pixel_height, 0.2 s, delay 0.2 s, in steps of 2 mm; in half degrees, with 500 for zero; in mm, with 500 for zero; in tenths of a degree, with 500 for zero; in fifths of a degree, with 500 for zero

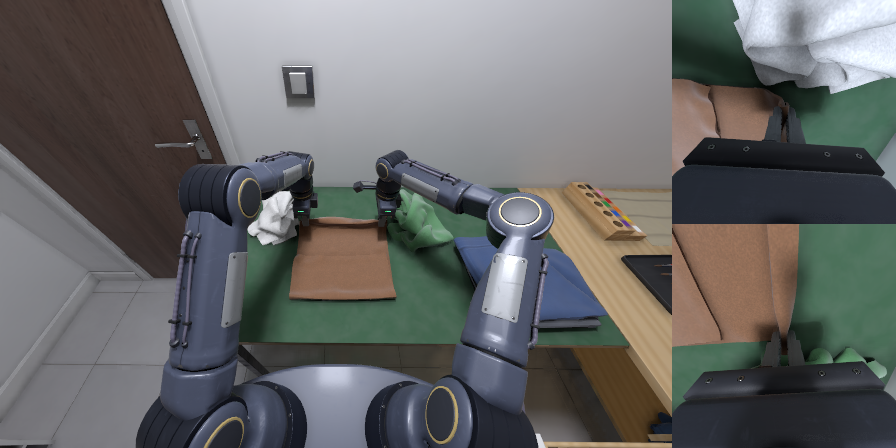R 151 616 547, 0 100 1, 1 -1 100, 9. L -101 616 549, 0 100 1, 1 -1 100, 7. Base. Head 0 49. Camera 1462, 0 75 66, 100 0 0

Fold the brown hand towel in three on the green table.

R383218441507500500496 L303218441506500500501
